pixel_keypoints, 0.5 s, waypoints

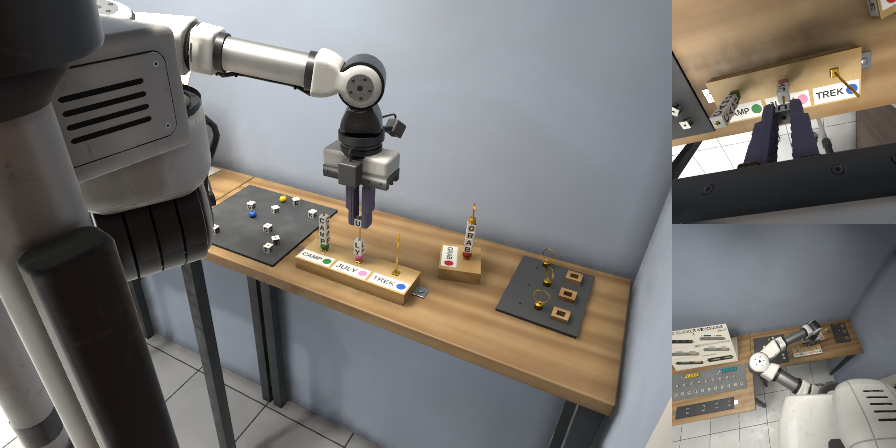R 40 -10 808, 1 86 51, 86 25 -44, 13. Base. Camera 1323, -1 -85 -52

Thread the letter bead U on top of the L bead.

R524413520510506521535516515 B499500500
